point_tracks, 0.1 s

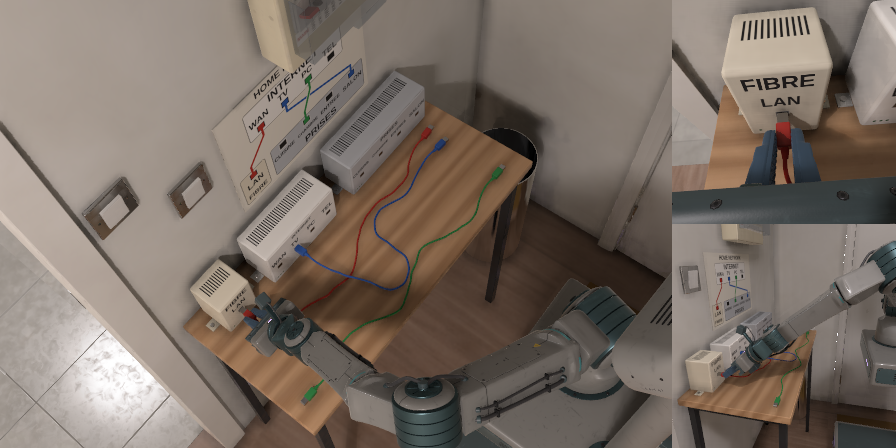R -173 196 1645, -54 -10 84, 63 -71 32, 14. Base. Camera 1574, -10 -48 -87
0: (280.1, 328.8, 1.544)
1: (247.2, 322.6, 1.639)
2: (257.8, 310.5, 1.650)
base: (0.000, 0.000, 0.000)

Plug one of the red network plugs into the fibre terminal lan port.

0: (278.0, 327.0, 1.547)
1: (247.4, 318.4, 1.644)
2: (253.7, 311.3, 1.650)
